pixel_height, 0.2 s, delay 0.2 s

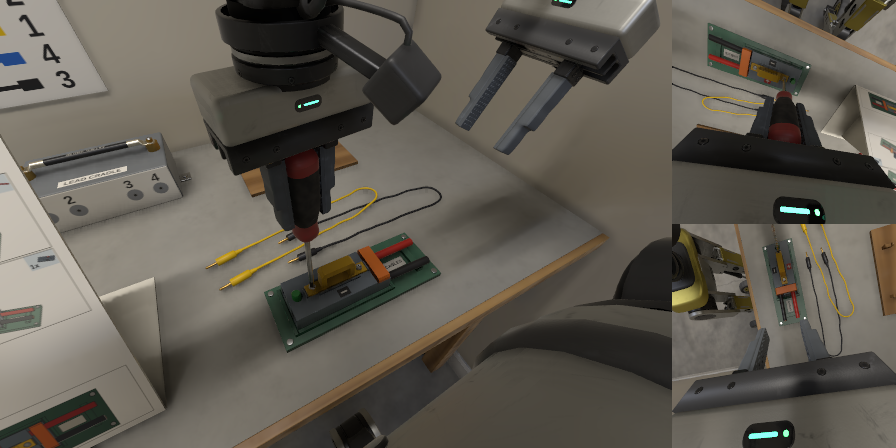R 160 153 279, -42 88 -21, -45 0 89, 44. L -31 185 194, 0 100 0, -83 0 -56, 29. Base. Head -30 47. Camera 374, 0 73 68, 100 0 0

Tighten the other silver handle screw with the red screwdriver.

R487128222 L303208186500610499471 B500500500 E500500
